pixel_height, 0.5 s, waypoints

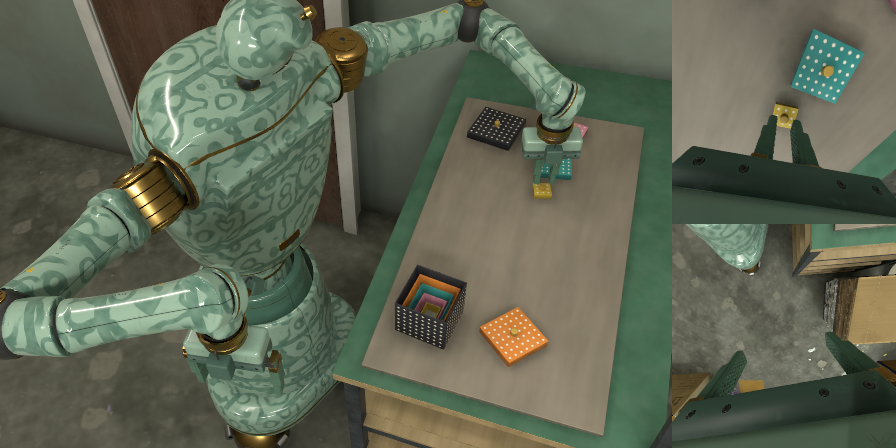R -207 931 531, 1 100 0, 98 -1 -21, 110. L 369 1066 1063, 1 100 0, 100 -1 -7, 20. Camera 1121, -5 74 67, 100 7 0

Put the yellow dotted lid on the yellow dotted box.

R239378190 L542183037500500500500
